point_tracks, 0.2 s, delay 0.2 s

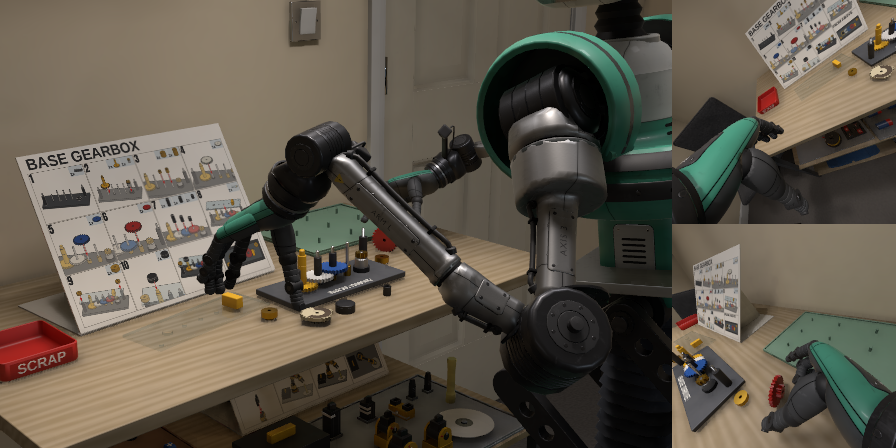R 109 -8 1889, -31 82 -48, -91 -11 40, 63, tips 15 -6 124, 15 101 125, 6 43 74, -10 40 65, -22 39 59. L -94 83 1169, 0 96 28, 80 16 -57, 96, tips 15 12 123, 21 -106 124, 4 -106 125, -13 -107 122, -28 -104 102. Base. Camera 580, 0 -96 -28
0: (405.9, 171.9, 1.947)
1: (408.7, 221.6, 1.873)
2: (370.2, 216.9, 1.906)
3: (0.015, -0.006, 0.124)
4: (0.015, 0.101, 0.125)
5: (0.006, 0.043, 0.074)
6: (-0.010, 0.040, 0.065)
7: (-0.022, 0.039, 0.059)
10: (257.2, 196.6, 1.135)
11: (296.2, 299.9, 1.136)
12: (225.3, 280.9, 1.202)
13: (0.015, 0.012, 0.123)
14: (0.021, -0.106, 0.124)
15: (0.004, -0.106, 0.125)
16: (-0.013, -0.107, 0.122)
17: (-0.028, -0.104, 0.102)
base: (0.000, 0.000, 0.000)

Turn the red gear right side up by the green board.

0: (400.4, 159.7, 1.913)
1: (403.5, 217.1, 1.872)
2: (373.9, 213.8, 1.897)
3: (0.015, 0.011, 0.124)
4: (0.015, 0.083, 0.125)
5: (0.006, 0.043, 0.072)
6: (-0.010, 0.041, 0.063)
7: (-0.021, 0.040, 0.057)
10: (257.1, 196.8, 1.135)
11: (296.1, 300.1, 1.135)
12: (225.2, 281.0, 1.202)
